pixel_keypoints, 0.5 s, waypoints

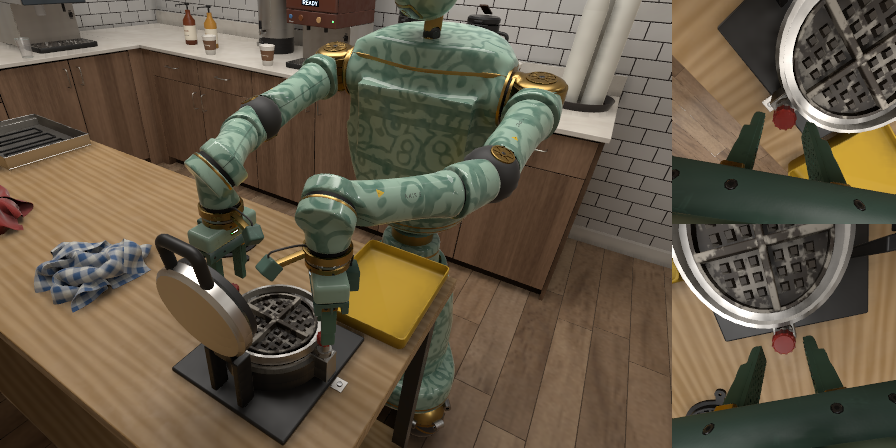R -186 95 743, -4 85 53, -52 44 -73, 40. L -16 157 655, -3 85 52, -14 -52 84, 40. Base. Camera 604, 4 -85 -53

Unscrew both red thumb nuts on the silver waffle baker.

R388509514407579512382607513 L490573518486643516490686517
